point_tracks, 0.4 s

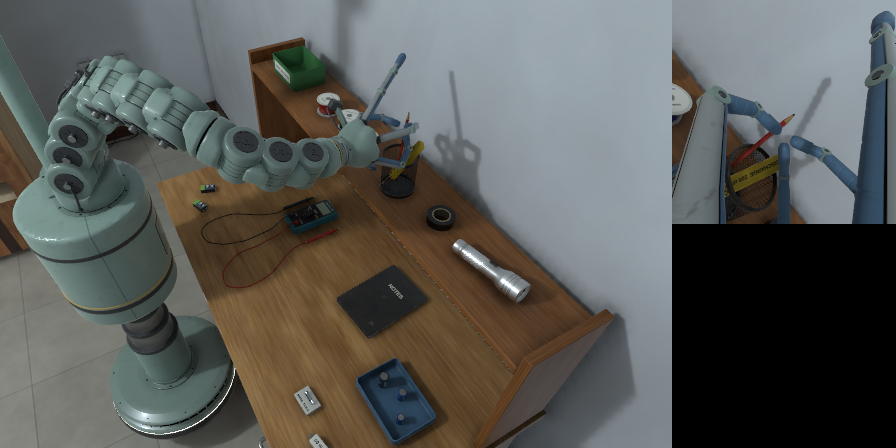R 156 -215 1019, 74 -37 56, 66 59 -47, 16, tips 0 -15 166, 137 -44 167, 8 11 166, -8 11 166, -137 -45 167. Camera 1861, 0 -69 -72
0: (368.6, 138.8, 0.951)
1: (401.2, 119.8, 1.027)
2: (413.4, 127.9, 1.010)
3: (0.000, -0.015, 0.166)
4: (0.137, -0.044, 0.167)
5: (0.008, 0.011, 0.166)
6: (-0.008, 0.011, 0.166)
7: (-0.137, -0.045, 0.167)

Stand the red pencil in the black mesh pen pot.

0: (349.3, 124.6, 0.883)
1: (384.0, 104.3, 0.962)
2: (400.3, 115.0, 0.940)
3: (0.000, -0.022, 0.166)
4: (0.137, -0.044, 0.166)
5: (0.012, 0.017, 0.166)
6: (-0.013, 0.017, 0.166)
7: (-0.138, -0.044, 0.166)
